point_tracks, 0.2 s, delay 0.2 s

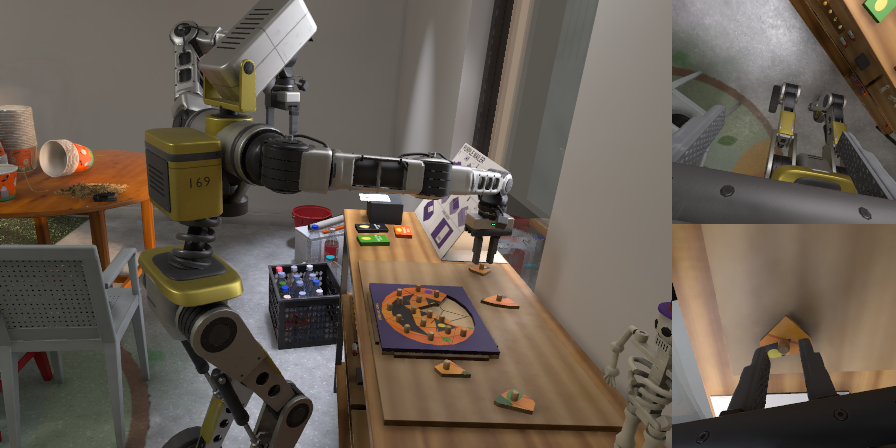R 387 92 1271, -6 94 34, -98 2 -22, 30. L -155 -254 1365, -6 94 34, 61 31 -73, 110. Base. Camera 549, 6 -94 -34
0: (489.6, 214.9, 1.230)
1: (490.5, 257.6, 1.276)
2: (473.4, 258.2, 1.266)
10: (281.1, 89.3, 1.324)
11: (292.7, 137.1, 1.317)
12: (268.6, 129.4, 1.412)
base: (0.000, 0.000, 0.000)

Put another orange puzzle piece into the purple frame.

0: (488.9, 219.6, 1.234)
1: (489.9, 262.0, 1.280)
2: (472.8, 262.7, 1.269)
10: (281.0, 89.3, 1.324)
11: (292.7, 137.1, 1.317)
12: (268.5, 129.3, 1.412)
